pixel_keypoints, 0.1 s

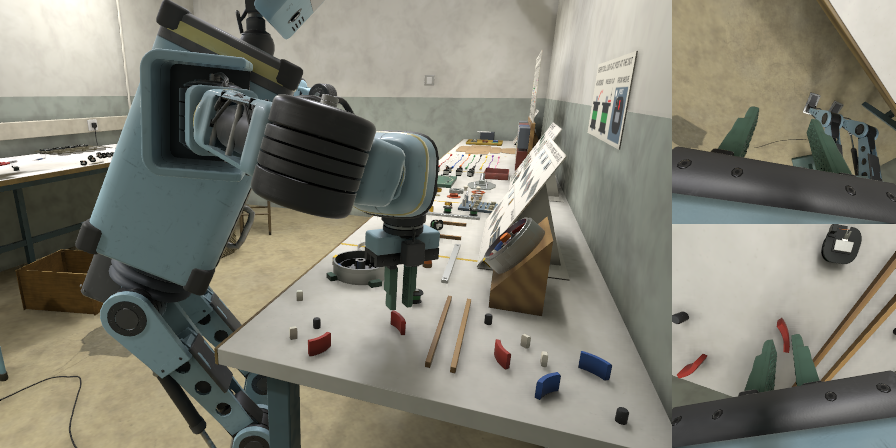R 105 127 749, -1 96 28, 94 -9 34, 20. L -41 -194 1433, -1 96 28, 20 27 -94, 58. Base. Camera 385, 0 -96 -28

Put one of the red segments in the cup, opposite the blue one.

R566524504552628505573622504 L486351500 B500500500
